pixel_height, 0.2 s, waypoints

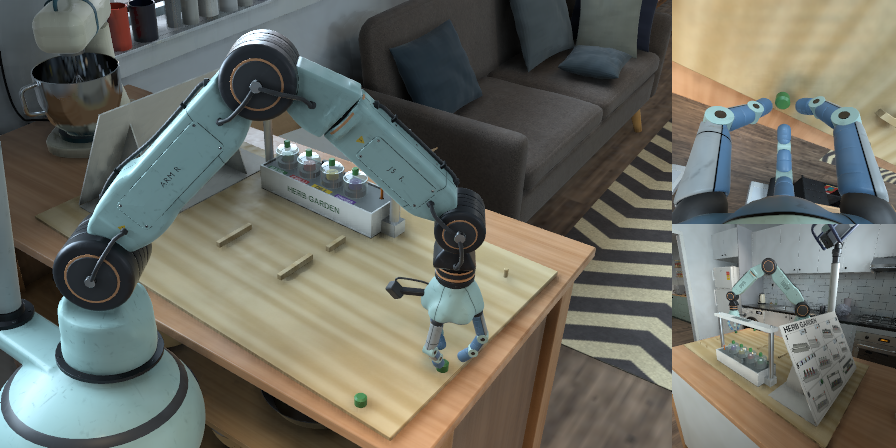R 177 843 923, 1 100 0, 65 -1 76, 32, tips 0 -24 147, 20 12 147, -20 12 147. Base. Camera 889, 0 54 84, 100 0 0

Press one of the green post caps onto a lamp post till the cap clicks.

R446351045499500500501t500500500i500500500m500500500 B500500500
